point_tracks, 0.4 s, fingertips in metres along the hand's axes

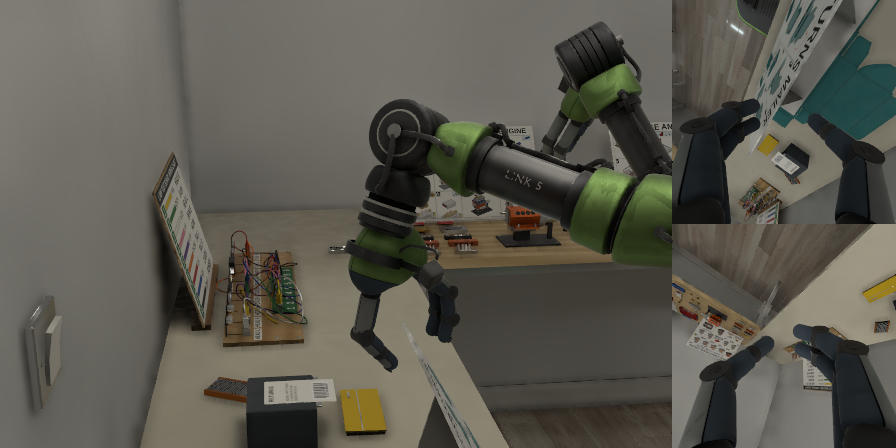R 370 -121 1355, -13 65 75, -67 49 -55, 21, tips 0 -20 146, 12 18 146, -12 19 147. L 88 134 942, 29 86 42, -82 45 -36, 52, tips 0 35 145, 12 -34 147, -12 -34 147. Base. Camera 709, -1 -96 -28
0: (587.6, 92.2, 1.265)
1: (568.0, 143.2, 1.366)
2: (554.8, 154.4, 1.343)
3 thumb: (0.000, -0.020, 0.146)
4 index: (0.012, 0.018, 0.146)
5 middle: (-0.012, 0.019, 0.147)
10: (384.5, 251.8, 0.892)
11: (387.0, 357.4, 0.929)
12: (437.2, 325.4, 0.955)
13 thumb: (0.000, 0.035, 0.145)
14 index: (0.012, -0.034, 0.147)
15 middle: (-0.012, -0.034, 0.147)
base: (0.000, 0.000, 0.000)

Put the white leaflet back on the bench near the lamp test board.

0: (587.4, 92.3, 1.266)
1: (567.9, 143.4, 1.366)
2: (554.7, 154.6, 1.344)
4 index: (0.012, 0.019, 0.146)
5 middle: (-0.012, 0.019, 0.146)
10: (384.5, 251.7, 0.892)
11: (387.0, 357.3, 0.930)
12: (437.1, 325.4, 0.955)
14 index: (0.012, -0.035, 0.147)
base: (-0.003, 0.044, -0.011)
